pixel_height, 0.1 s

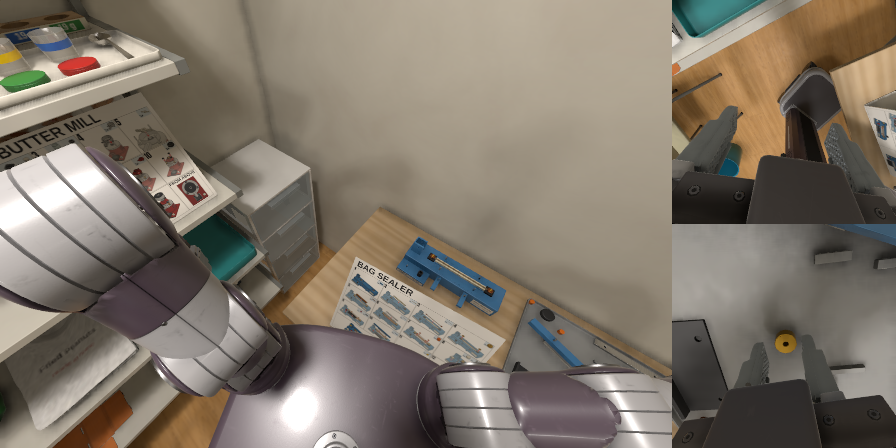R 677 866 -8, -1 100 1, 82 1 -58, 37. L -350 513 243, -1 100 0, 96 0 27, 94. Base. Camera 905, 0 80 60, 100 0 0

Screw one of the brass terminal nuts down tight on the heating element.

R572411024500500500500 L182274391500500500500 B500500500
